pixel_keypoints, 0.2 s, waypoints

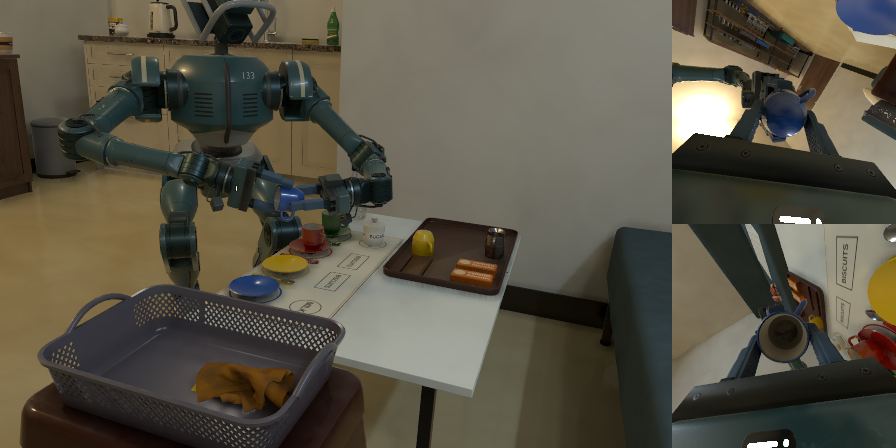R -117 -61 1285, 95 29 7, -28 80 52, 64. L -98 -57 1286, -96 12 -23, 26 49 -83, 57. Base. Camera 543, 4 -95 -31

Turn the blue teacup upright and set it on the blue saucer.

R397435500451439503445477497 L506452499460472502454451498 B500500500
